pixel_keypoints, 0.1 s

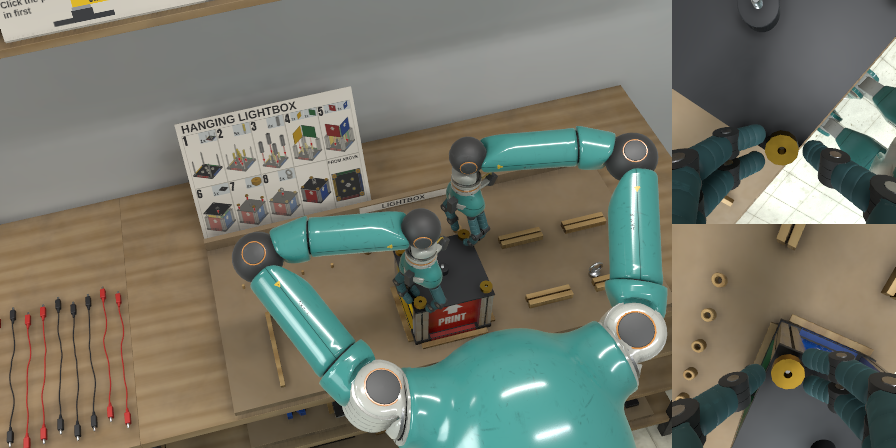R 272 15 1752, 8 63 77, 64 56 -52, 28, tips 0 -23 146, 12 22 146, -12 22 146. L 171 154 1650, 8 62 78, 73 49 -47, 28, tips 0 23 145, 12 -22 146, -12 -22 146. Base. Camera 1549, -8 -63 -77

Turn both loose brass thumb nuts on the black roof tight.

R627456499613506497637515502t500500500i500500500m500500500 L583560500596615504572609496t500499500i500501500m500501500 B500500500
